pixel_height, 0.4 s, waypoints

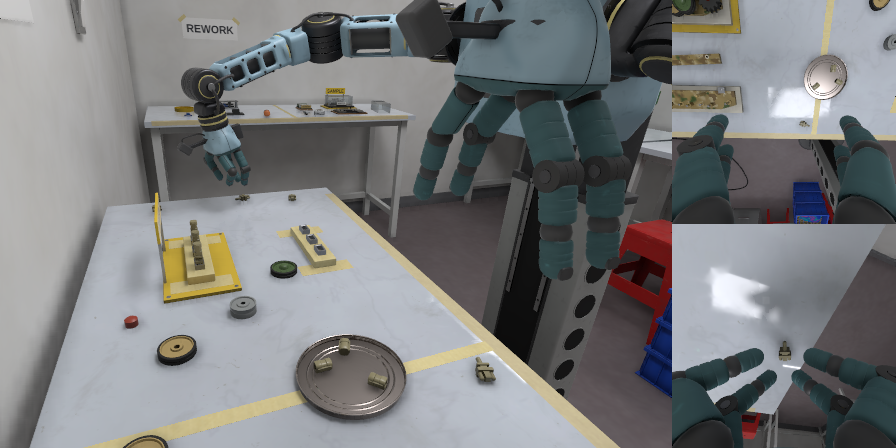R -226 294 906, 19 97 15, -63 0 78, 33, tips 19 -25 110, 19 25 110, -19 16 128, -19 -16 128. L 118 101 268, 0 100 0, -37 0 93, 112, tips 19 66 131, 19 -66 131, -19 -66 131, -19 66 131. Base. Camera 343, 1 40 92, 100 -4 0

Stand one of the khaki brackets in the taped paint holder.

R232195016499498500501t500500500i500500500m500503502r500497502 L497209242500500500500 B500500500
